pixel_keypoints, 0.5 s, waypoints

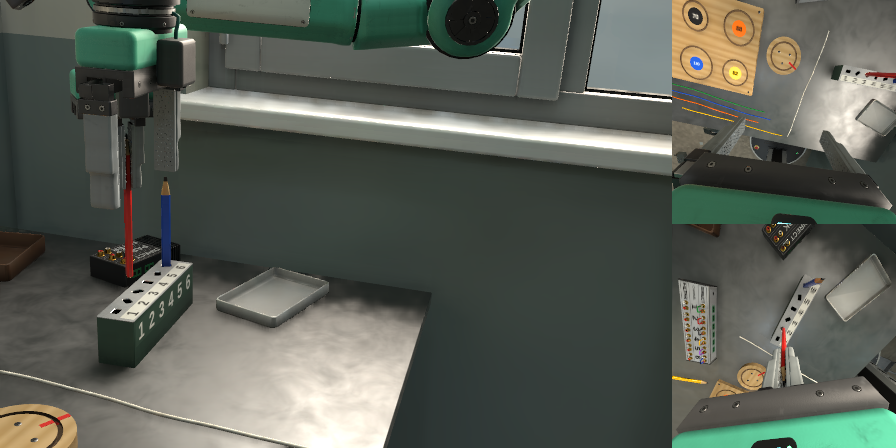R -241 -54 869, -7 94 32, 89 -9 45, 6. L -166 -42 633, -6 95 32, 18 -31 94, 110. Camera 457, 6 -94 -32

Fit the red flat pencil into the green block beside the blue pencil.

R304270542300423537310418542 L300205500
